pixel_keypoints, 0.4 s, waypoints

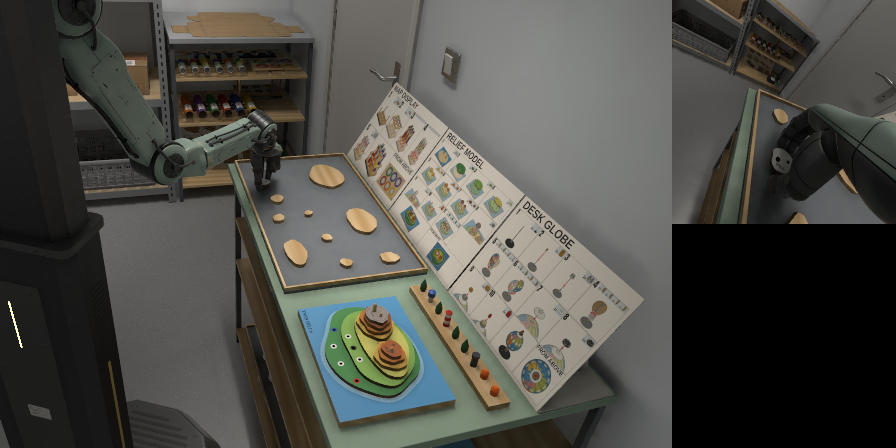R -227 -135 1795, -9 84 53, 12 -52 84, 49, tips 20 22 149, 31 90 149, 8 90 150, -13 49 80. Base. Camera 904, 8 -84 -54

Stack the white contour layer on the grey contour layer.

R426380500423440503428426497t500507500i500494501m501494500r500500500 B500500500
